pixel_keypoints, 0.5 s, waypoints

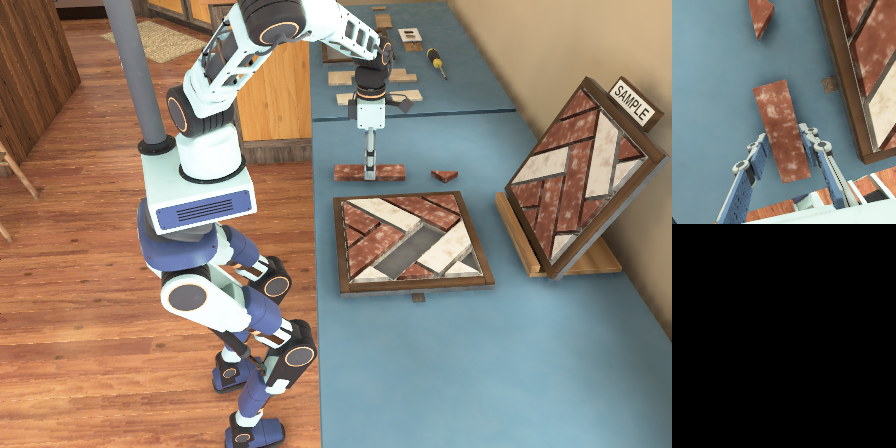R 82 -144 1300, 2 77 63, -4 63 -77, 51. Base. Camera 1609, -3 -77 -63

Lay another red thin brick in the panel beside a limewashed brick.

R539331442536392444541413448 B500500500
